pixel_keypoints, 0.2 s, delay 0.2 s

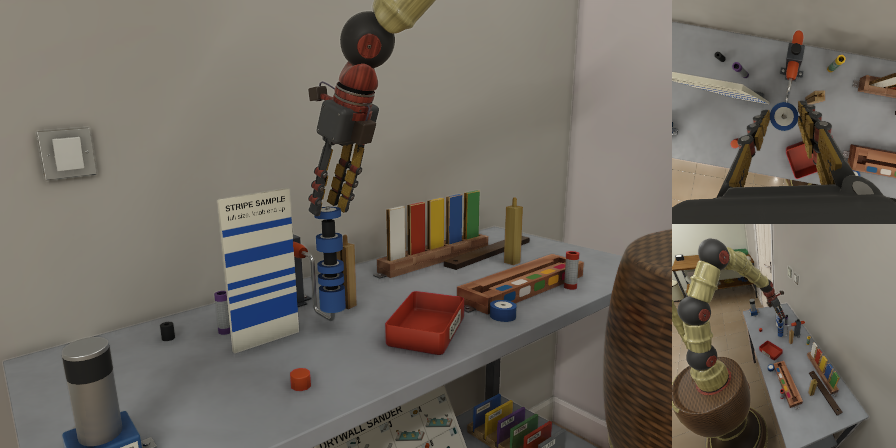R -13 -42 947, -22 85 49, 68 -23 70, 46. Camera 442, -4 -97 -25

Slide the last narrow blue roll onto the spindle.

R508378503480477505504466501
